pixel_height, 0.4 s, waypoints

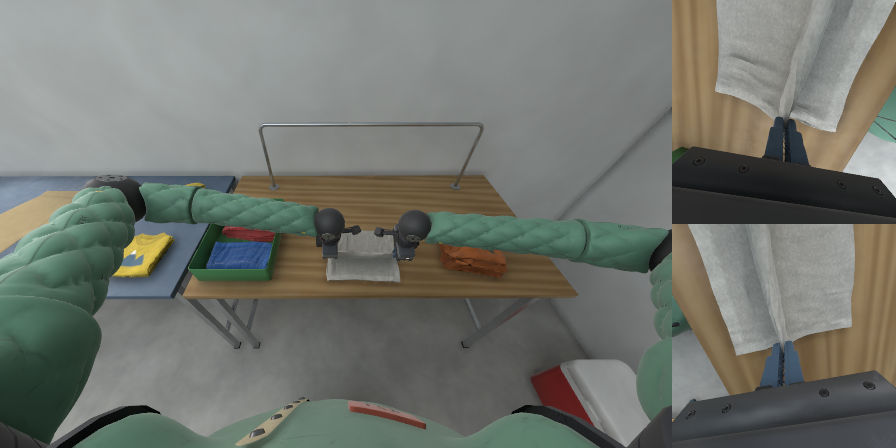R 213 652 474, -1 97 26, -1 -26 97, 4. L -20 654 483, 0 97 25, 0 25 -97, 4. Base. Head 0 46. Camera 730, 0 73 69, 100 0 0

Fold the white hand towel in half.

R395262051504500500499 L330261048504500500499 B500500500
